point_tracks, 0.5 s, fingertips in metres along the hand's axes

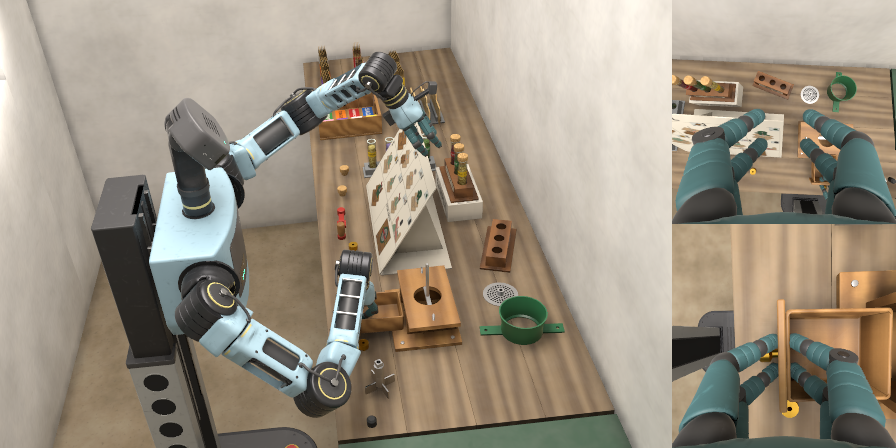R 52 210 1916, 4 54 84, 100 -8 1, 6, tips 19 -11 130, 19 11 130, -19 11 130, -19 -11 130. L 216 -195 1850, 56 62 54, 11 59 -80, 39, tips 19 27 131, 19 -28 131, -19 -27 131, -19 27 131. Base. Camera 2175, -8 -80 -60
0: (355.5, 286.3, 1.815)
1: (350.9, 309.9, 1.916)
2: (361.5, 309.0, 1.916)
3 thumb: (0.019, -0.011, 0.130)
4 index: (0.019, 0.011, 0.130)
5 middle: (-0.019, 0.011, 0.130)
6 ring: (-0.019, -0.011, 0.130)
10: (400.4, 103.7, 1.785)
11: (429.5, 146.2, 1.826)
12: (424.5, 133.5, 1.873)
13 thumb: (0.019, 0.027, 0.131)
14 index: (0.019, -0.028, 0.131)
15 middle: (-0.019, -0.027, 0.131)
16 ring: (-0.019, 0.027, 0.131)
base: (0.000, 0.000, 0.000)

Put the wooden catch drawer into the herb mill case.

0: (361.6, 285.7, 1.815)
1: (357.9, 309.2, 1.916)
2: (366.1, 308.5, 1.916)
3 thumb: (0.019, 0.004, 0.123)
4 index: (0.019, -0.015, 0.115)
5 middle: (-0.019, -0.015, 0.115)
6 ring: (-0.019, 0.014, 0.116)
10: (400.4, 103.7, 1.785)
11: (429.5, 146.2, 1.826)
12: (424.4, 133.5, 1.873)
